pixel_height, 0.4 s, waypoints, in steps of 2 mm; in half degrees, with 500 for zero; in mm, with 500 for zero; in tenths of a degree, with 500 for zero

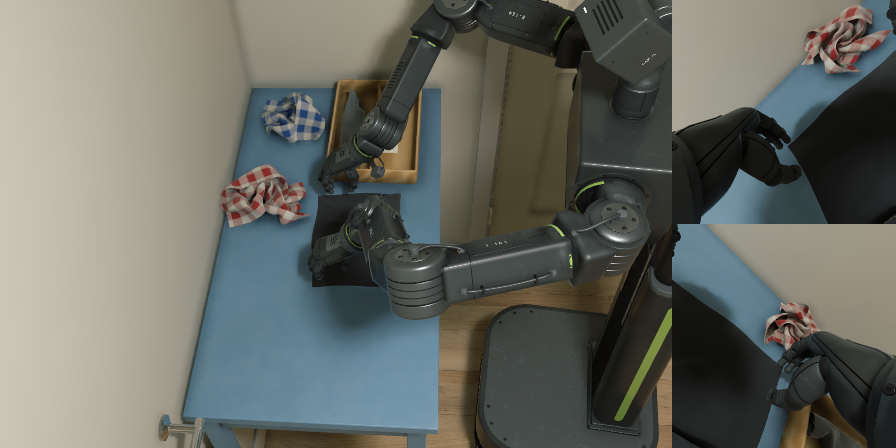R -93 1317 1099, 0 100 0, -100 0 8, 31, tips 12 18 104, 18 61 106, 4 61 105, -11 62 102, -24 63 92. L -110 1317 895, 0 100 0, 100 0 -9, 32, tips 12 -17 105, 18 -61 106, 3 -62 105, -11 -62 102, -24 -63 92. Base. Camera 2154, -6 79 60, 100 8 0

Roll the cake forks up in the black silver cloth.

R328197402500500500502t501499500i500501500m500501500r500501500l501501500 L324273402500500500501t500501500i500499500m500500500r500499500l500500500 B500500500
